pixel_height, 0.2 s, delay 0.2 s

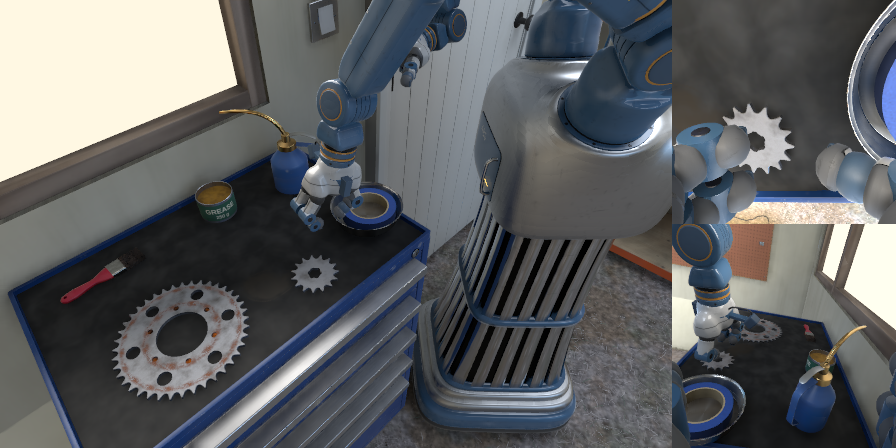R 76 372 848, -72 7 -69, -69 -12 71, 115, tips 0 -72 116, 15 70 117, -15 70 117. L -43 524 566, -20 97 -11, 83 23 51, 34, tips 0 29 108, 16 -27 109, -15 -27 109. Camera 618, -4 70 72, 100 5 0

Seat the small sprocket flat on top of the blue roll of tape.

R381064247 L301247083515487478501t500500500i500500500m500500500
